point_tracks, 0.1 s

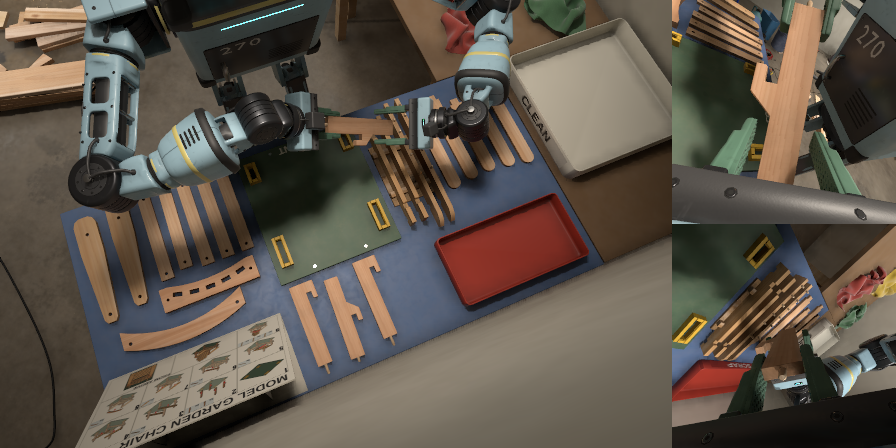R -5 -215 963, 65 -11 75, -3 -99 -12, 35. L 103 -228 1041, -93 -2 37, -3 -99 -13, 58. Base. Camera 1112, 3 -28 -96
0: (292.7, 120.8, 0.873)
1: (332.9, 137.0, 0.967)
2: (332.1, 111.2, 0.960)
10: (430.5, 122.7, 0.996)
11: (378.7, 109.0, 1.036)
12: (379.2, 142.7, 1.046)
base: (0.000, 0.000, 0.000)

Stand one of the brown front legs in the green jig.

0: (292.7, 120.9, 0.873)
1: (332.7, 128.9, 0.964)
2: (332.4, 119.5, 0.962)
10: (430.5, 122.7, 0.996)
11: (378.7, 108.5, 1.036)
12: (379.2, 143.2, 1.046)
